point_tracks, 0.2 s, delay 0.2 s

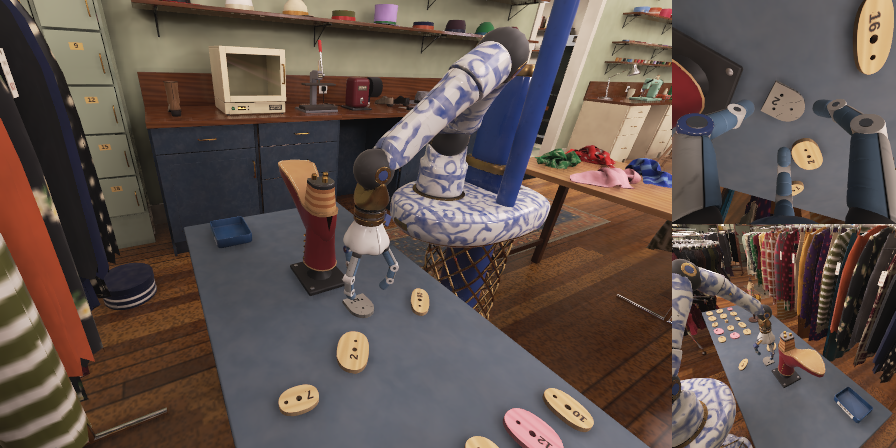R 56 125 699, -5 89 45, 47 42 -78, 75, tips 0 -46 147, 39 22 147, -39 23 146. Base. Camera 1257, 4 -89 -46
0: (366.2, 232.2, 0.645)
1: (349.9, 269.2, 0.736)
2: (373.5, 293.9, 0.662)
3: (0.000, -0.046, 0.147)
4: (0.039, 0.022, 0.147)
5: (-0.039, 0.023, 0.146)
base: (0.000, 0.000, 0.000)

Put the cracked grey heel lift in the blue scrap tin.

0: (365.2, 241.6, 0.655)
1: (349.2, 277.2, 0.746)
2: (372.3, 302.2, 0.672)
5: (-0.039, 0.023, 0.147)
